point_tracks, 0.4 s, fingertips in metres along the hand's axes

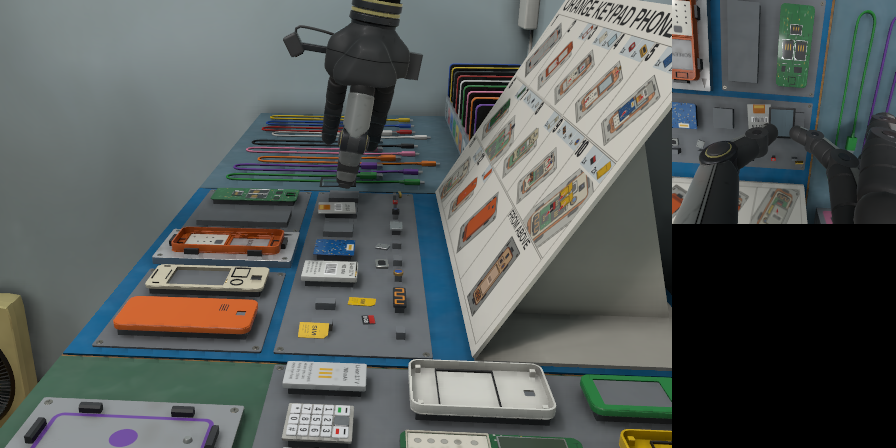R 15 -76 877, -17 92 36, 4 -35 93, 15, tips 0 -20 176, 30 116 164, 0 18 178, -30 116 164. Camera 293, 0 -94 -35
0: (364.0, 69.8, 0.835)
1: (346.5, 167.5, 0.861)
2: (347.1, 160.0, 0.894)
3 thumb: (0.000, -0.020, 0.176)
4 index: (0.030, 0.116, 0.164)
5 middle: (0.000, 0.018, 0.178)
6 ring: (-0.030, 0.116, 0.164)

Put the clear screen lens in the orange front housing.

0: (309.9, 76.6, 0.764)
1: (303.9, 183.7, 0.792)
2: (306.5, 175.9, 0.821)
3 thumb: (0.000, -0.019, 0.175)
4 index: (0.030, 0.121, 0.160)
5 middle: (0.000, 0.015, 0.178)
6 ring: (-0.030, 0.121, 0.160)
